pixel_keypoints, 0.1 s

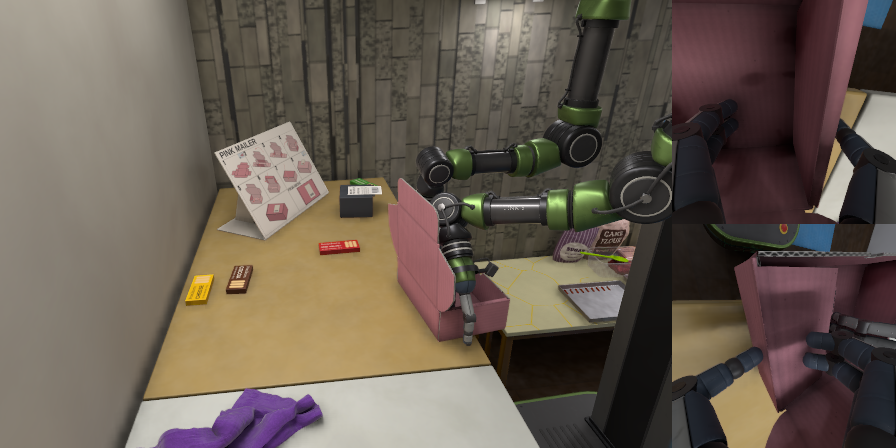R 237 90 1135, 9 100 -5, 22 -6 -97, 40, tips 0 -29 129, 12 29 131, -12 26 131. L 258 209 972, 5 93 35, 13 34 -93, 100, tips 0 59 145, 12 -58 147, -12 -59 147. Base. Camera 643, -4 -90 -43

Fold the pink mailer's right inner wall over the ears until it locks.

R589481501588552498597552505t500504499i500496498m500499499 L624569489635671485611623493t500501500i500500500m500499500 B500500500
